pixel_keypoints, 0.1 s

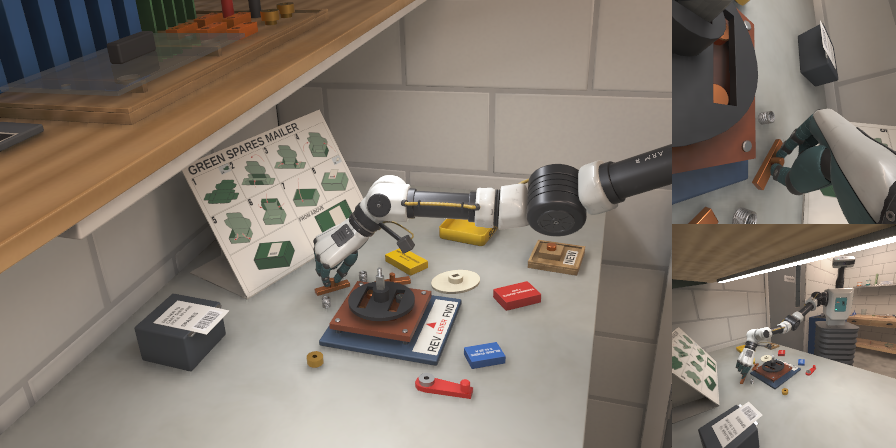R -9 115 1414, -14 66 74, -86 29 -43, 2, tips 16 34 124, 16 56 126, 6 45 63, -10 43 56, -22 41 51. Base. Camera 1620, -8 -89 -45

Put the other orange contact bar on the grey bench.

R503527500498580500491584501t500509497i501491497m500500500r500500500l501499500 B500500500
